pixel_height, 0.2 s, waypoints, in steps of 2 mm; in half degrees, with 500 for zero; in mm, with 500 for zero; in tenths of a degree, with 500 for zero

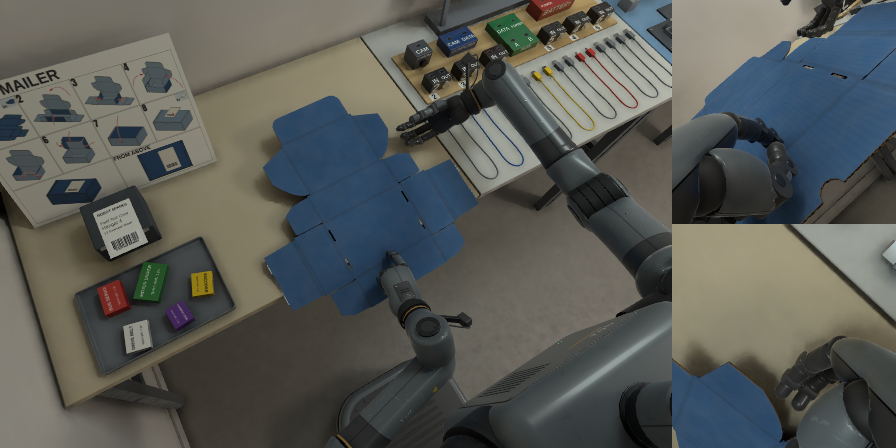R 237 858 668, -89 -2 -45, -14 96 22, 57, tips 17 11 124, 27 83 125, 6 84 124, -16 84 121. L 195 954 302, -8 96 27, 32 28 -90, 0, tips 36 -77 95, 30 -111 120, 6 -40 64, -13 -38 60. Base. Camera 1791, 6 90 42, 100 -7 0

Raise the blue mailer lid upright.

R408124466500500500501t500500500i500500500m500500500r500500500 L392283417499500500500t500500501i500503502m500500500r500500500 B500500500
